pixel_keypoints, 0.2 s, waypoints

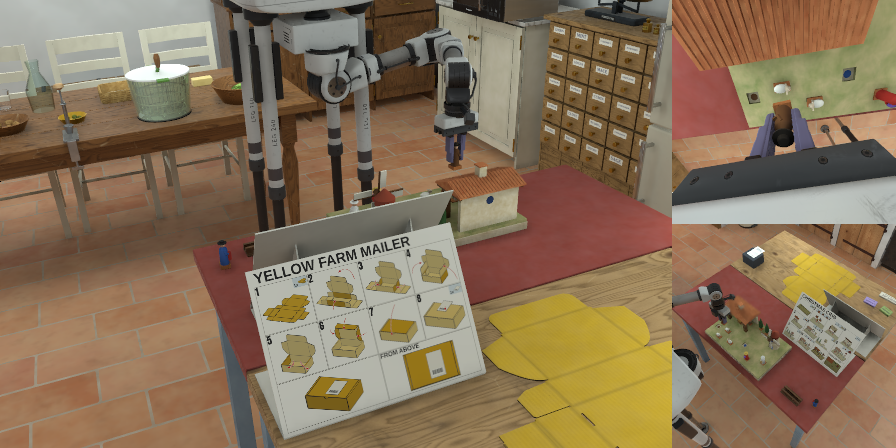R 323 -184 1826, 4 89 46, -90 24 -38, 22. Base. Camera 847, -5 -89 -46

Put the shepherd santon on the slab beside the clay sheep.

R632341514633402512627404516 B500500500
